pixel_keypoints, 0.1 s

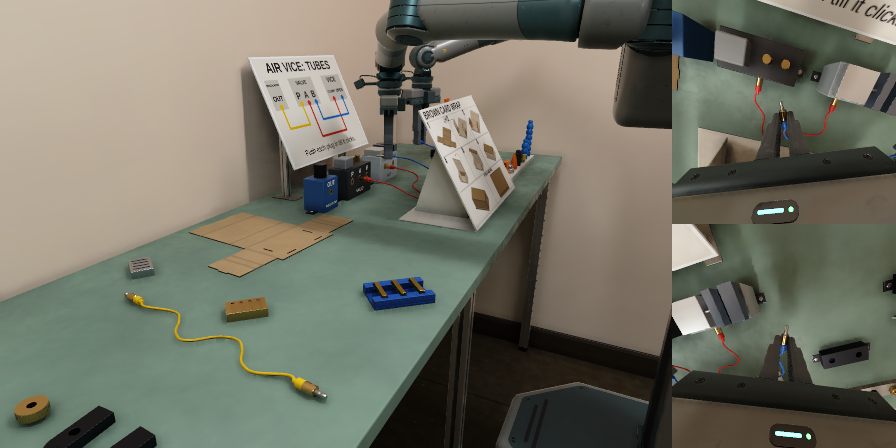R 273 -273 1605, 1 94 33, 81 -20 55, 12. L 150 -200 1405, 2 95 33, 12 -33 94, 12. Base. Camera 392, -2 -94 -33

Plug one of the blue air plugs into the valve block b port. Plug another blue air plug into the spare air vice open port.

R584327499581384500584383498 L558340517557401513556403522 B500500500
